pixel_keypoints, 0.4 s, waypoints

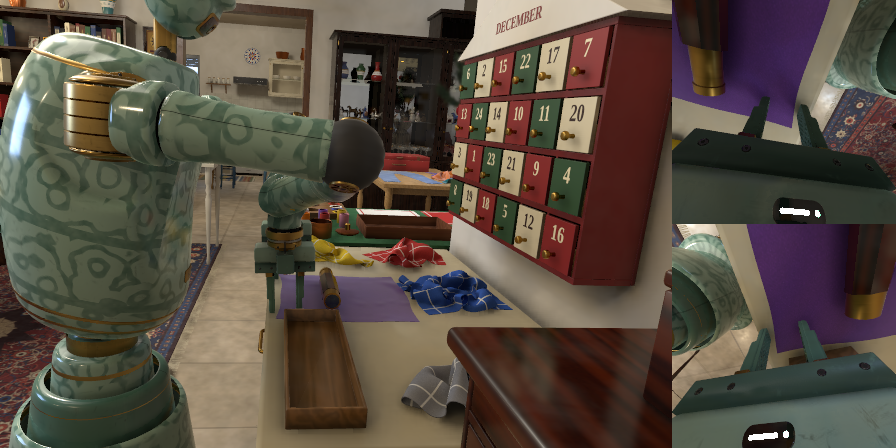R -97 156 928, -1 98 22, 99 -2 12, 41. L -112 113 1111, -1 98 22, -99 2 -11, 40. Base. Camera 1118, 6 -98 -21

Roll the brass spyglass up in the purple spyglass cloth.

R448531500435621500464619500 L451498500438574500464574500 B500500500
